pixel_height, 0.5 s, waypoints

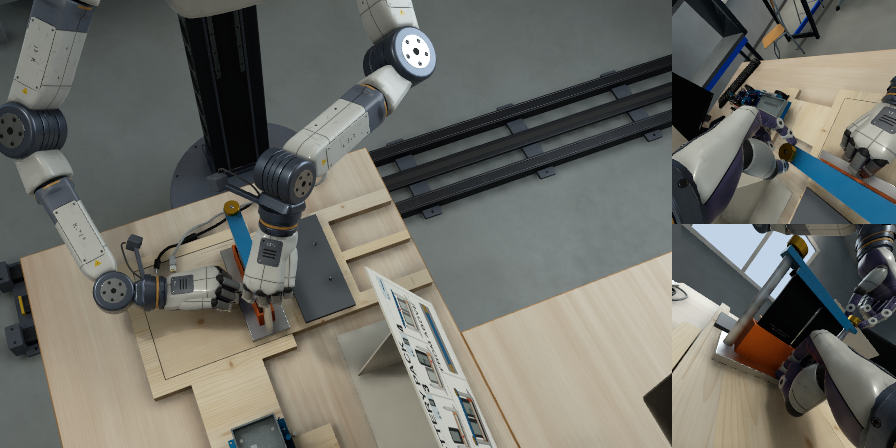R -153 1302 587, 66 75 7, 75 -66 9, 0, tips 21 44 80, 17 48 124, 6 44 74, -10 40 66, -23 39 60. L -92 1145 519, 0 100 0, 22 0 98, 4, tips 1 -32 124, 29 -57 125, 6 -45 70, -10 -42 62, -22 -41 56. Camera 1340, 2 87 49, 100 -2 0

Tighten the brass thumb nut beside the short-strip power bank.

R236294026500501503500t500500500i503485493m500500500r500500500l500500500 L263292194500502500514t514509500i488490499m500500500r500500499l500500500
